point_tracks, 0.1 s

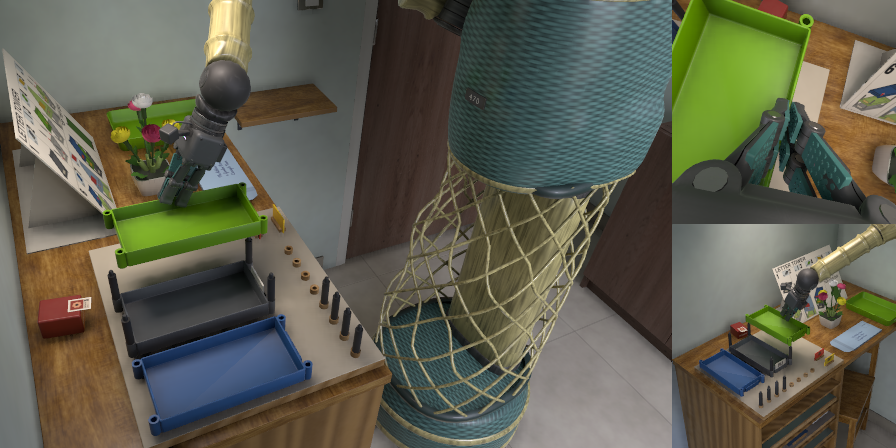R -303 -54 1092, -48 80 35, -46 -57 68, 3. Base. Camera 838, 8 -78 -62
0: (199.0, 139.4, 1.049)
1: (175.2, 197.5, 1.084)
2: (171.9, 191.0, 1.099)
base: (0.000, 0.000, 0.000)

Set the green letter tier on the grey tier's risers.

0: (201.1, 152.5, 1.008)
1: (175.9, 212.1, 1.043)
2: (172.8, 206.0, 1.056)
